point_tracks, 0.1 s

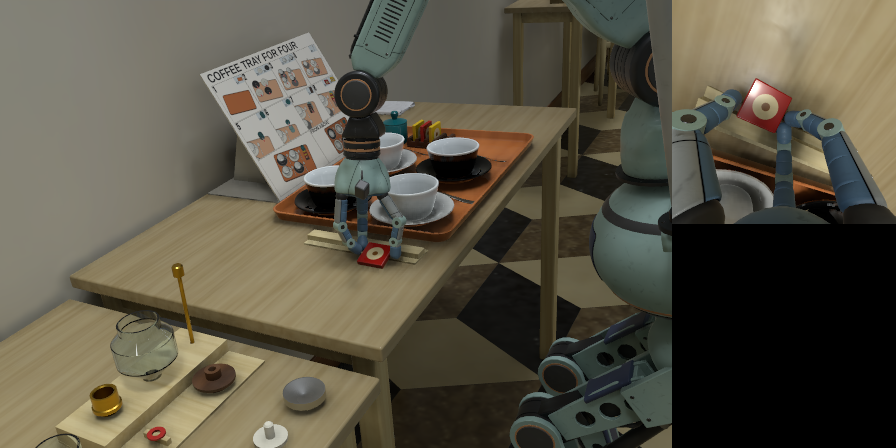R 45 35 1173, 2 96 27, -85 -13 52, 37, tips 0 -60 147, 8 5 146, -8 5 146. Base. Camera 1305, -11 -90 -41
0: (361.1, 173.5, 1.141)
1: (376.5, 246.4, 1.158)
2: (347.1, 241.6, 1.188)
3: (0.000, -0.060, 0.147)
4: (0.008, 0.005, 0.146)
5: (-0.008, 0.005, 0.146)
base: (0.000, 0.000, 0.000)

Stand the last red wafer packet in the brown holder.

0: (361.1, 173.5, 1.141)
1: (376.6, 246.4, 1.158)
2: (347.1, 241.6, 1.188)
5: (-0.009, 0.005, 0.147)
